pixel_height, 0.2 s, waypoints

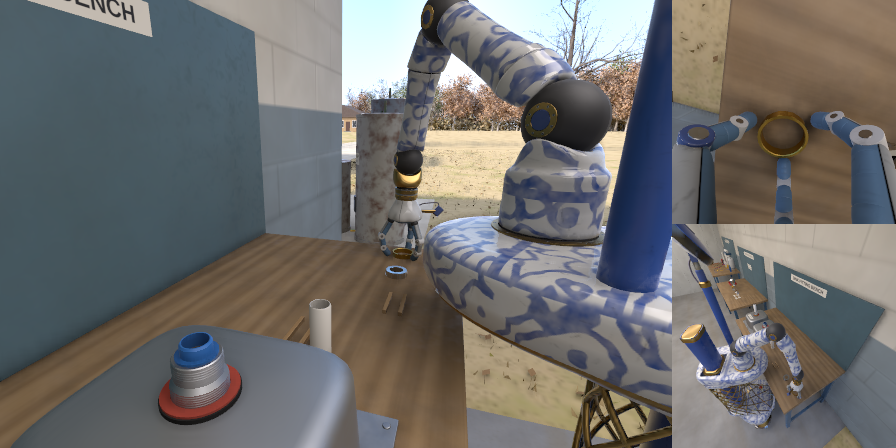R 188 335 923, 0 100 0, -50 0 -86, 69, tips 0 -43 147, 37 22 146, -37 21 147. Base. Camera 349, 0 27 96, 100 0 0

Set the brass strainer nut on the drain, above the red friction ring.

R402250015500500500499t500501500i499499500m501500500 B500500500
